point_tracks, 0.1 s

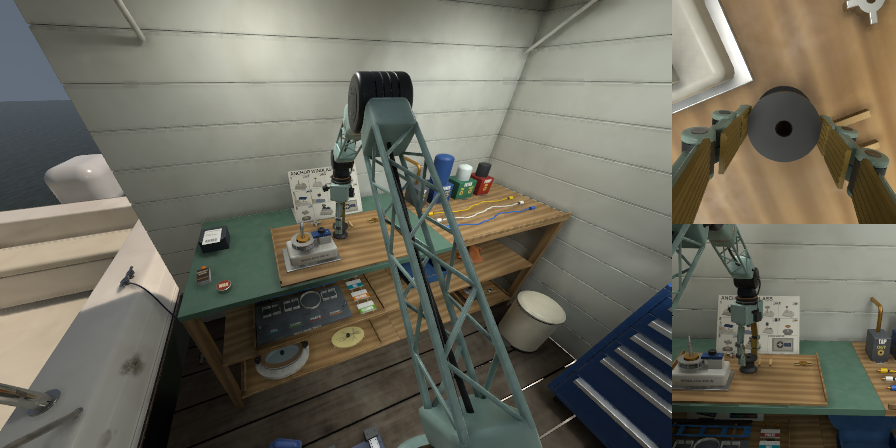R 22 5 1146, 0 84 55, 19 -54 82, 78. Base. Camera 722, 0 -83 -55
0: (339.7, 203.2, 1.080)
1: (337.7, 229.3, 1.105)
2: (341.0, 218.9, 1.186)
base: (0.000, 0.000, 0.000)

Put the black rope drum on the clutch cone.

0: (337.3, 197.0, 1.048)
1: (335.7, 223.4, 1.078)
2: (338.4, 214.3, 1.149)
